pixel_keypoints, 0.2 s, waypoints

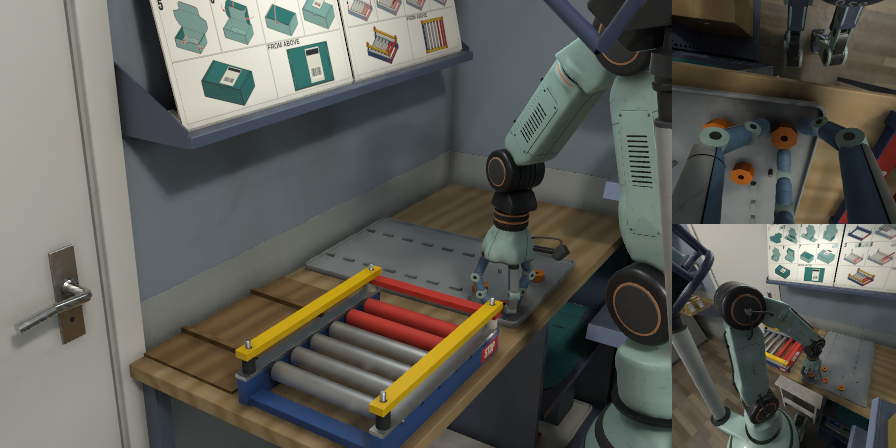R 302 142 1411, 1 93 37, -84 20 -50, 38, tips 0 -27 147, 23 13 147, -24 13 146. Base. Camera 1527, -1 -93 -37

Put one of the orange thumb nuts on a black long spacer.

R671525500676611498656621502t500505500i496497500m504498500 B500500500
